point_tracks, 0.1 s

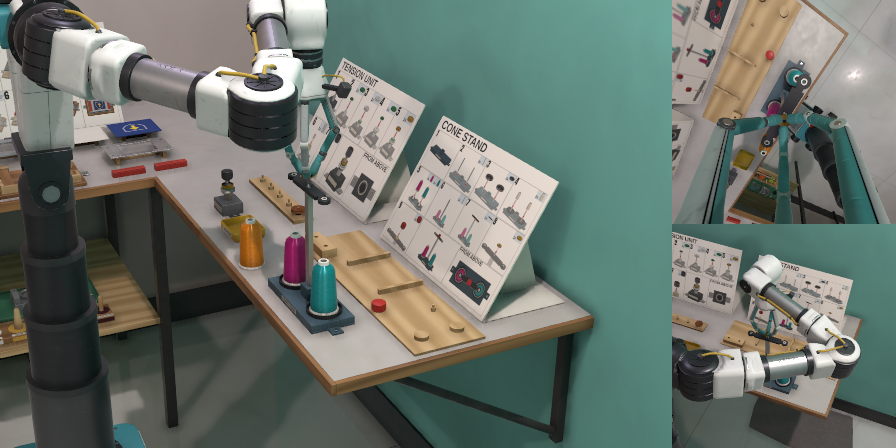R -53 -99 2041, 0 91 41, -90 18 -40, 9, tips 0 -10 199, 10 5 199, -10 5 199. Base. Camera 1037, 0 -91 -41
0: (305.7, 108.0, 1.991)
1: (313.5, 168.4, 2.047)
2: (299.4, 170.9, 2.035)
3: (0.000, -0.010, 0.199)
4: (0.010, 0.005, 0.199)
5: (-0.010, 0.005, 0.199)
base: (0.000, 0.000, 0.000)

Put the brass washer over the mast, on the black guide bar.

0: (306.5, 110.0, 1.991)
1: (312.2, 170.7, 2.045)
2: (302.4, 172.5, 2.037)
3: (0.000, -0.007, 0.198)
4: (0.006, 0.004, 0.198)
5: (-0.007, 0.004, 0.198)
